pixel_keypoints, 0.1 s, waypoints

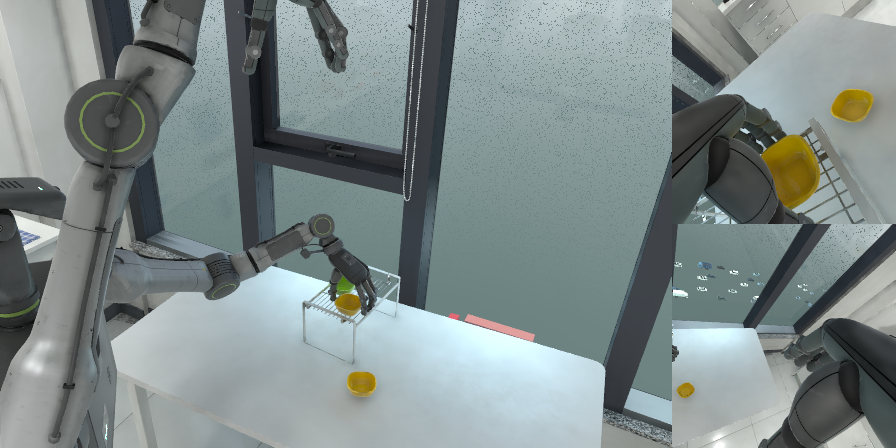R -69 -255 830, -1 89 46, 95 -13 29, 114, tips 18 -13 147, 25 124 148, 5 125 149, -15 125 145, -33 123 122. L 39 235 1561, -1 89 46, -84 -26 48, 94, tips 18 0 148, 25 -112 149, 5 -112 149, -15 -112 145, -32 -112 128. Camera 1093, 1 -89 -46

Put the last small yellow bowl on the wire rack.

R454140500414261500496256500 L513546485494589486530609484t500502500i500499500m500498500r500498500l500498500
